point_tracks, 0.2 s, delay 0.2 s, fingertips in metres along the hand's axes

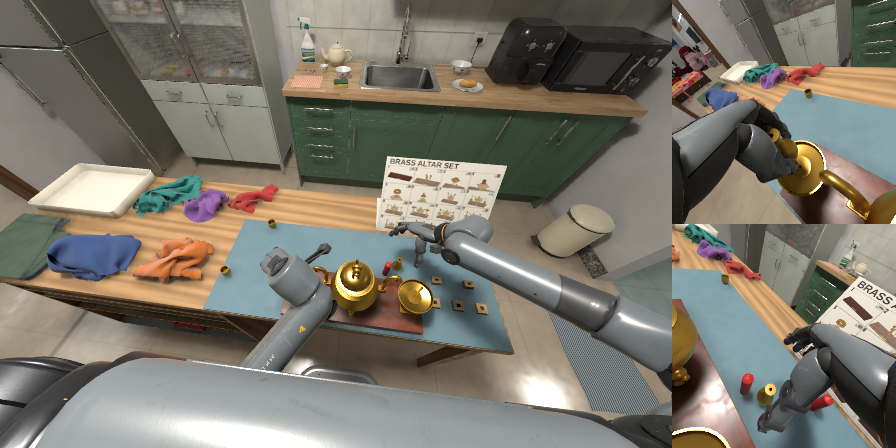R 223 78 723, -24 67 70, -39 -73 56, 96, tips 17 -17 119, 30 111 121, 6 111 122, -18 111 119. L -128 125 623, 12 46 88, 79 50 -36, 30, tips 17 -23 124, 25 -68 125, 6 -69 125, -14 -43 56. Base. Camera 772, 0 -60 -80
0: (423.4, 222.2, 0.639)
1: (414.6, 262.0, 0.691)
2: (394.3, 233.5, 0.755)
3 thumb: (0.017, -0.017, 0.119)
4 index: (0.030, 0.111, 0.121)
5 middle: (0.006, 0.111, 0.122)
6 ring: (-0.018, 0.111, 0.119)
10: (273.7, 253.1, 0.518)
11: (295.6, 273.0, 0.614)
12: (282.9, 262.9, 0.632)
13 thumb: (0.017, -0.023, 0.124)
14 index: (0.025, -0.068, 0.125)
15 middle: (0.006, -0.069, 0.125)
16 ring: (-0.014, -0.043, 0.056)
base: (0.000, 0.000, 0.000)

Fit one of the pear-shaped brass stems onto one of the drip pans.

0: (423.4, 222.2, 0.638)
1: (414.6, 262.0, 0.690)
2: (394.3, 233.5, 0.755)
6 ring: (-0.019, 0.111, 0.119)
10: (276.6, 260.8, 0.547)
11: (295.2, 277.1, 0.647)
12: (286.6, 270.2, 0.659)
13 thumb: (0.019, -0.039, 0.120)
14 index: (0.024, -0.061, 0.123)
15 middle: (0.006, -0.060, 0.122)
16 ring: (-0.013, -0.043, 0.056)
